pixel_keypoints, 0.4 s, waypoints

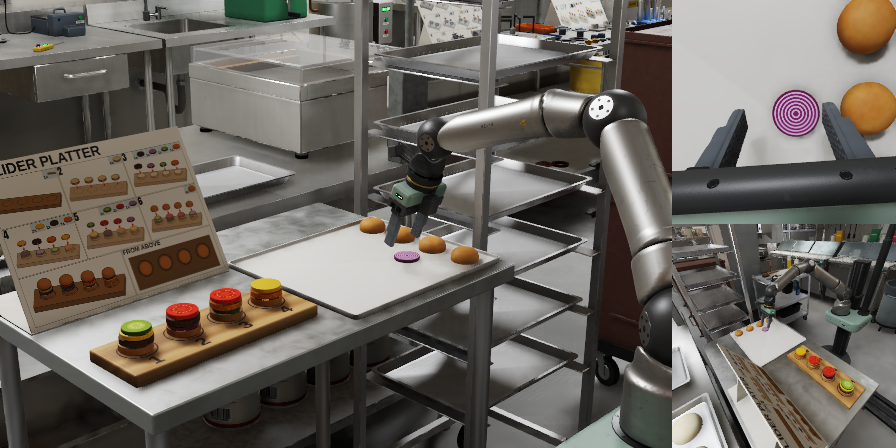R 134 21 2003, -24 81 54, 72 -23 66, 66. Camera 725, 0 -95 -32

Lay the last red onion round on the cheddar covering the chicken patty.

R586442505554524505584508504
